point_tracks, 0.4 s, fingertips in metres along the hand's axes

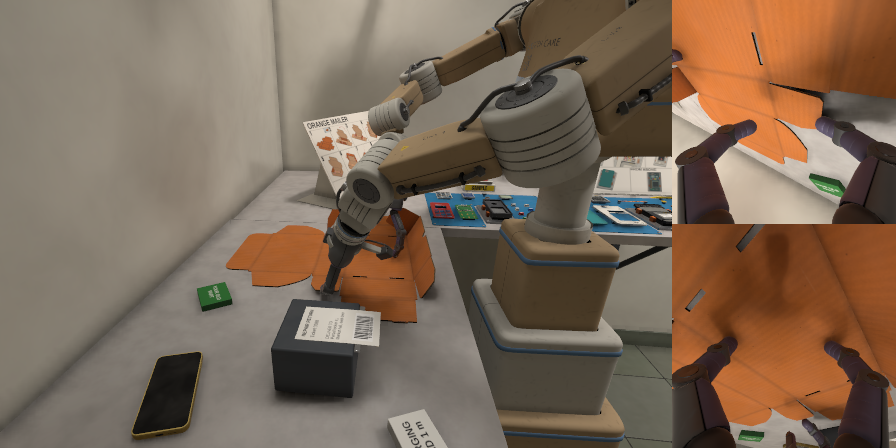R 102 51 915, -14 96 22, 69 26 -68, 97, tips 0 -60 146, 0 53 146. L -16 95 762, -27 55 79, -18 78 -60, 61, tips 0 41 137, 0 -37 137. Base. Camera 412, -1 -93 -38
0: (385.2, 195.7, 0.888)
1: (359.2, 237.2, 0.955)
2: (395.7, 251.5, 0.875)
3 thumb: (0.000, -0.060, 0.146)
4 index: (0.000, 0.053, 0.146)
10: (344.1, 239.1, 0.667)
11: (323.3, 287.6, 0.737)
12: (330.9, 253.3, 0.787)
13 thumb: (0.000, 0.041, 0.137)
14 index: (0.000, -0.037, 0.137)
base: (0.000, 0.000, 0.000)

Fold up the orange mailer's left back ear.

0: (385.8, 200.3, 0.891)
1: (359.9, 241.3, 0.957)
2: (396.0, 256.0, 0.878)
3 thumb: (0.000, -0.057, 0.146)
4 index: (0.000, 0.056, 0.147)
10: (344.4, 233.4, 0.670)
11: (324.8, 278.0, 0.746)
12: (330.9, 250.9, 0.785)
13 thumb: (0.000, 0.027, 0.135)
